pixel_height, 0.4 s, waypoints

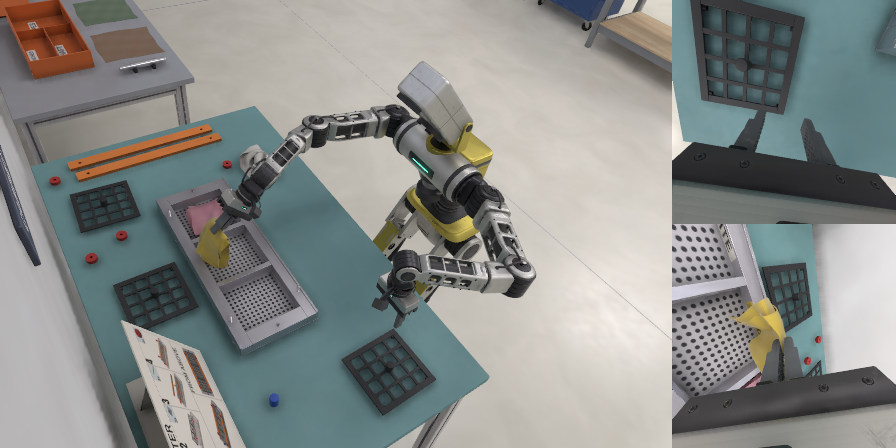R -234 1113 989, -61 68 -40, -58 -73 -37, 4. L 255 1145 757, 0 100 0, -54 0 84, 50. Base. Camera 1267, 7 73 68, 100 -9 0

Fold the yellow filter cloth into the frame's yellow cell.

R216229155500500500498 L390314122
